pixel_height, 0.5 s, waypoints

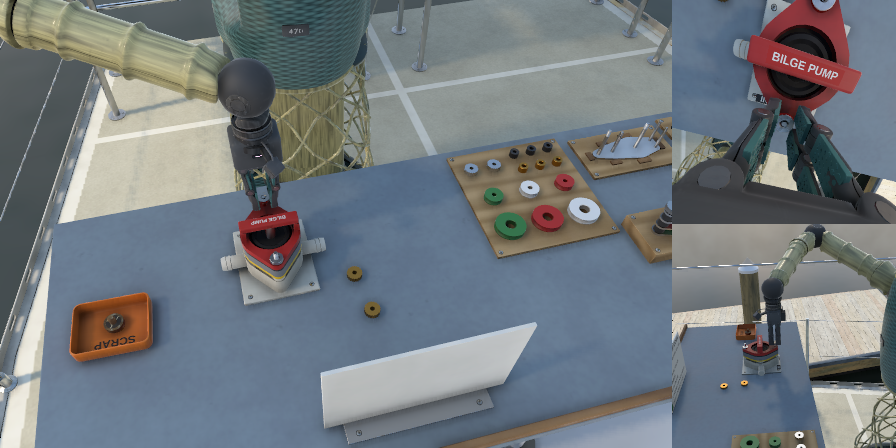R -136 750 666, 0 100 -1, -97 0 -24, 19. Base. Camera 879, 0 78 62, 100 0 0

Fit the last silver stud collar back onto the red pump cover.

R262195120500500500481 B500500500
